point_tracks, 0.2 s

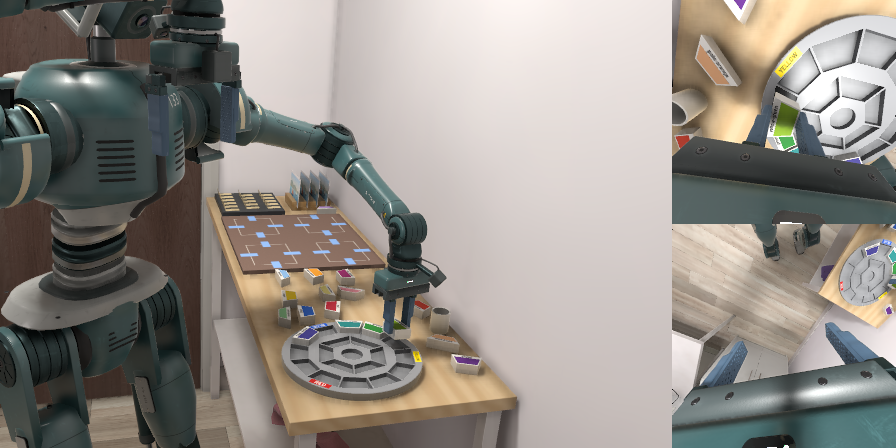R -179 -109 857, -7 95 32, 55 -23 81, 110. L 126 208 1375, -7 95 31, -84 11 -53, 33. Base. Camera 683, 7 -95 -32
0: (195.4, 41.2, 0.819)
1: (156.5, 144.8, 0.804)
2: (229.4, 131.9, 0.909)
10: (402.1, 269.9, 1.338)
11: (385.7, 326.4, 1.361)
12: (406.3, 321.6, 1.389)
base: (0.000, 0.000, 0.000)

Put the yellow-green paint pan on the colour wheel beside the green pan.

0: (195.5, 41.1, 0.819)
1: (156.6, 144.7, 0.804)
2: (229.4, 131.8, 0.909)
10: (402.0, 270.5, 1.339)
11: (386.6, 326.8, 1.363)
12: (405.3, 322.4, 1.388)
